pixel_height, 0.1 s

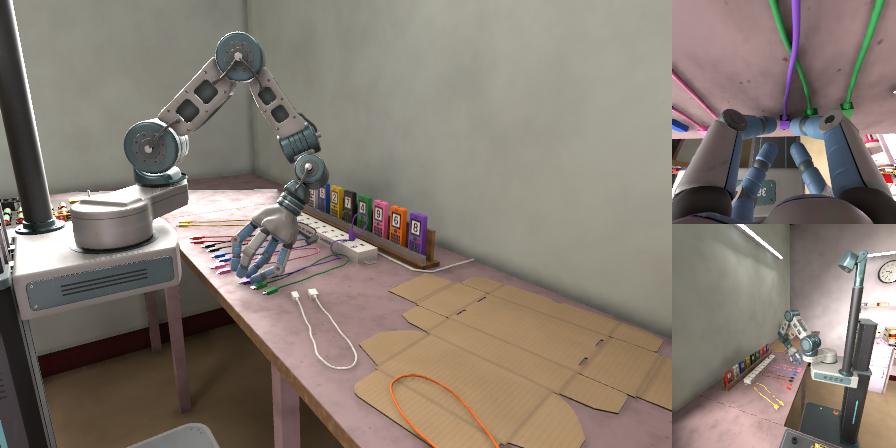R -192 387 893, -54 79 -31, -13 -44 -89, 32, tips 0 -26 157, 24 0 157, 0 25 158, -26 0 158. Base. Camera 416, 0 30 95, 100 -1 0

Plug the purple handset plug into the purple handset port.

R246274021500500499500i502500500m500501500r499500500 B500500500
